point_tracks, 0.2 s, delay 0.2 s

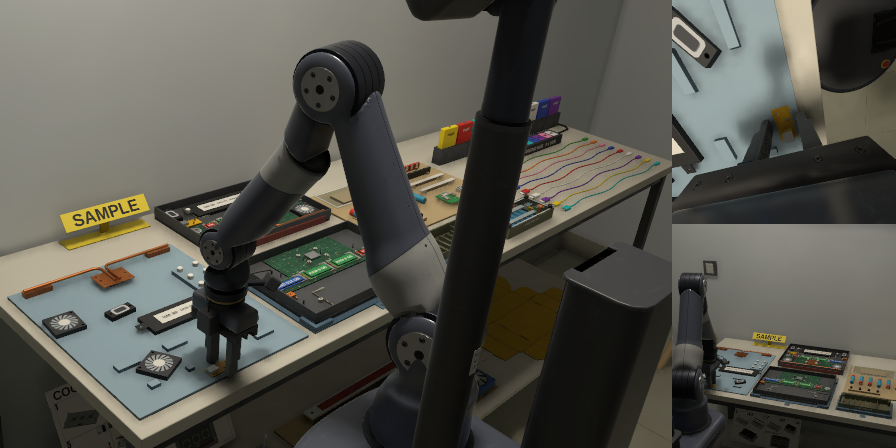R -191 230 1288, -11 89 44, 75 36 -55, 36. Base. Camera 809, 10 -89 -44
0: (224.1, 299.6, 1.235)
1: (209.9, 352.9, 1.303)
2: (232.3, 368.2, 1.272)
base: (0.000, 0.000, 0.000)

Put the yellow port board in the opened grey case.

0: (224.1, 300.5, 1.236)
1: (214.0, 356.5, 1.298)
2: (227.9, 366.1, 1.279)
